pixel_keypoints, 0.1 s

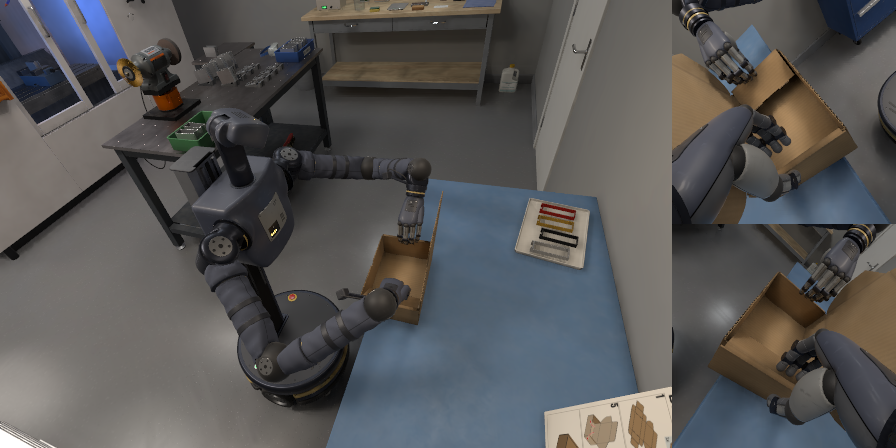R 151 229 1016, 16 65 74, 32 -75 58, 32, tips 15 24 124, 21 69 126, 4 71 126, -12 70 122, -28 73 109. L 233 36 1191, 13 73 68, 39 -66 64, 32, tips 15 -24 124, 21 -72 126, 4 -70 125, -13 -70 122, -27 -72 109. Base. Camera 1783, -12 -73 -67

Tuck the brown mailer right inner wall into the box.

R549586500549629503554609498t500500500i500500500m500498499r500501500l500500500 L566479478568514477564528482t500500499i500502500m500500500r500500500l499500500 B500500500
